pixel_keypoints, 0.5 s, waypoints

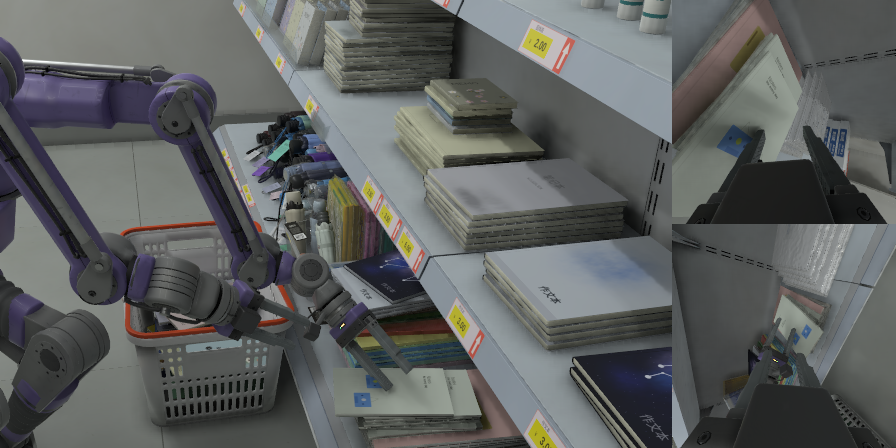R -67 175 1391, 72 36 60, -52 84 12, 34. L 106 270 1537, 65 74 -17, 50 -58 -64, 55. Camera 1040, 3 -90 -43

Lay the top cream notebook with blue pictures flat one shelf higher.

R401626500467637500448682500 L503625496558686495535718498
